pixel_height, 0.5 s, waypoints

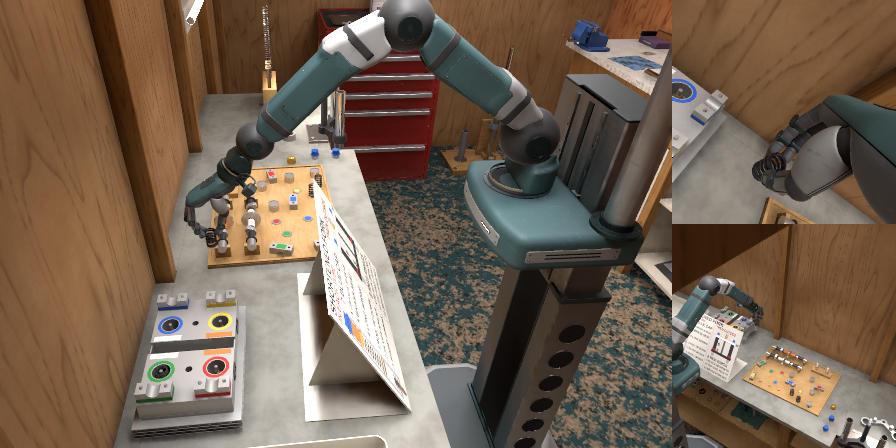R -263 646 877, 0 100 0, -100 0 -4, 18, tips 15 29 124, 24 61 125, 7 62 125. Base. Camera 846, 1 58 81, 100 -2 0

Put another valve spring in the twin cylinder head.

R167299145500476500485t501512497i499493498m500496499 B500500500
